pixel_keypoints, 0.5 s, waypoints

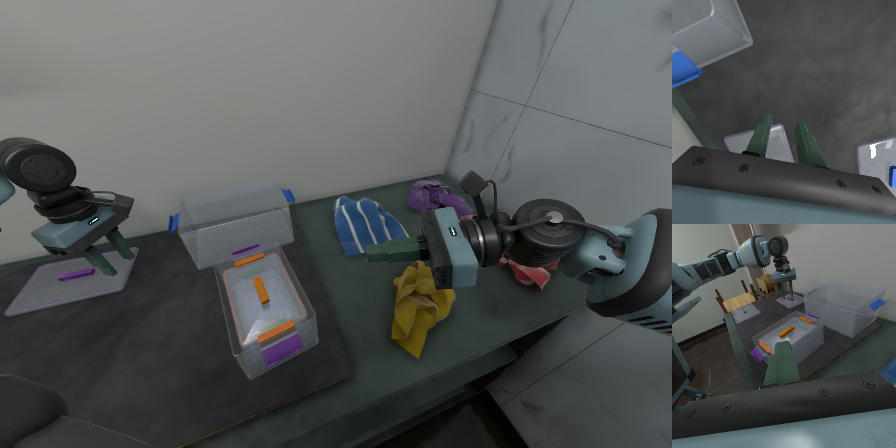R 58 43 365, -96 14 24, 10 -64 76, 0. L -435 75 492, 2 78 63, -17 63 -76, 32. Base. Camera 484, 0 -76 -64

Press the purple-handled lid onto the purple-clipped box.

R625527500 L188497616226573608238547597 B500500500
